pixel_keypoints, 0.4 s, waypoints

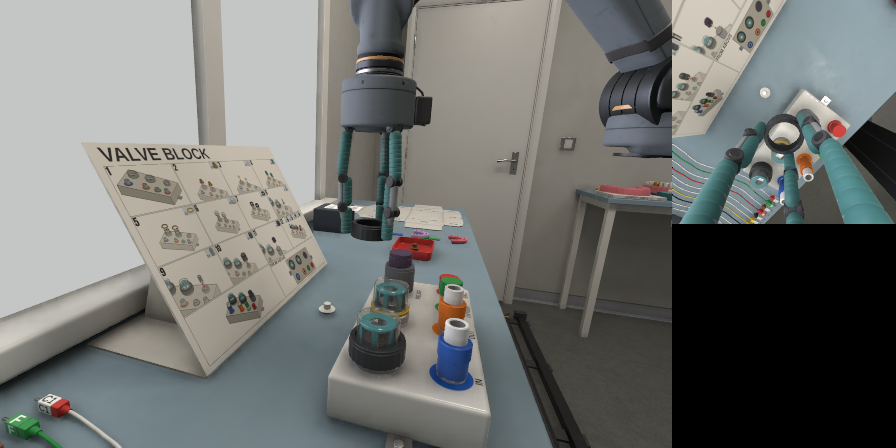R 52 1 494, -3 97 23, 48 -19 86, 57. Camera 269, 3 -97 -22

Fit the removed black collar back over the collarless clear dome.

R559396345549549346557527360
